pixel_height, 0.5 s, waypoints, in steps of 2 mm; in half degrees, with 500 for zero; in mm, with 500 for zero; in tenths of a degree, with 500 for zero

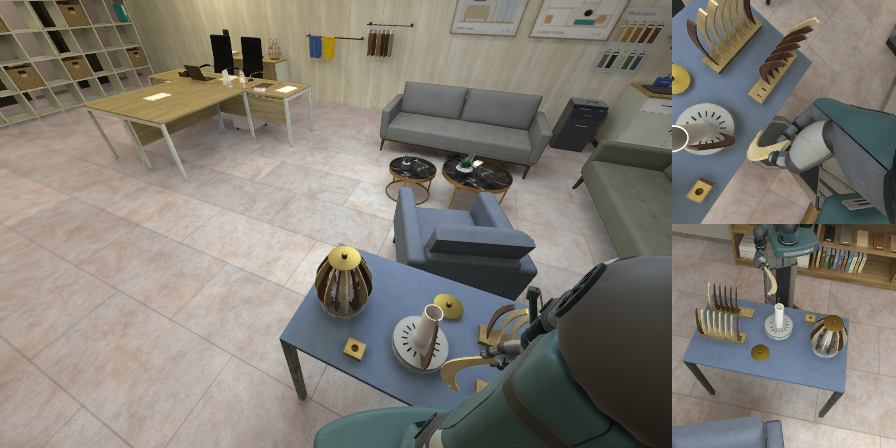R 354 625 237, -51 80 31, 69 60 -41, 6, tips 15 32 124, 15 61 125, 7 44 63. Base. Camera 1820, 0 66 75, 100 0 0

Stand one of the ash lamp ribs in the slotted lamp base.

R448332595500374500494t501513496i502487496m500500500
